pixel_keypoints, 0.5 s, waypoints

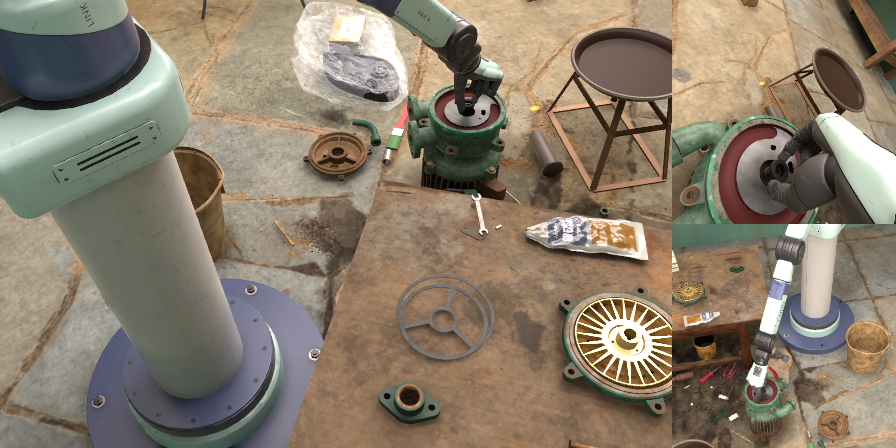R 276 -254 1317, 1 67 74, 76 -49 43, 14, tips 15 26 125, 15 66 126, 6 45 63, -10 43 56, -22 42 51. Camera 1187, -6 -64 -77

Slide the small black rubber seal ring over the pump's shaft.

R639243501623323500636312502t500496500i500506500m500499510r500497505l500498505
